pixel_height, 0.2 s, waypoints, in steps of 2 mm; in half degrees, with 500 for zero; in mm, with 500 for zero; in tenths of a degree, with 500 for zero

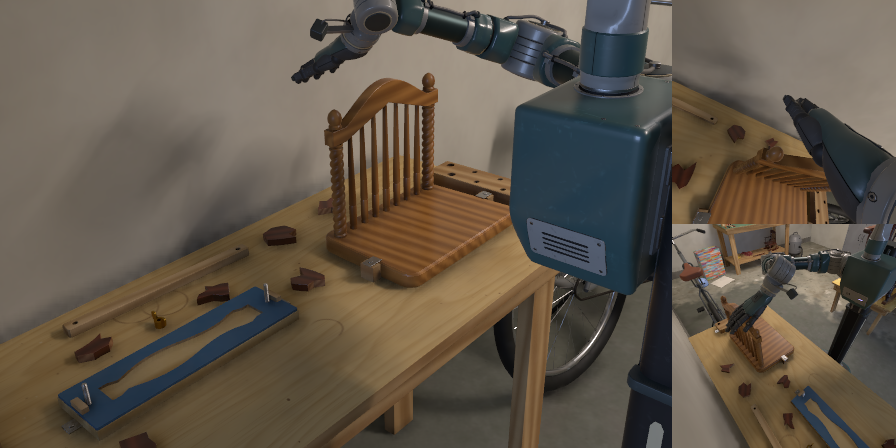R -27 444 1349, -3 100 3, -59 -4 81, 29, tips 56 104 74, 26 143 97, 4 153 102, -17 144 98, -40 122 85. Base. Camera 1558, -2 46 89, 100 5 0

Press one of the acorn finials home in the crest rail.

R326113547512499509499t499500500i500500500m500500500r500500500l500501500 B500500500
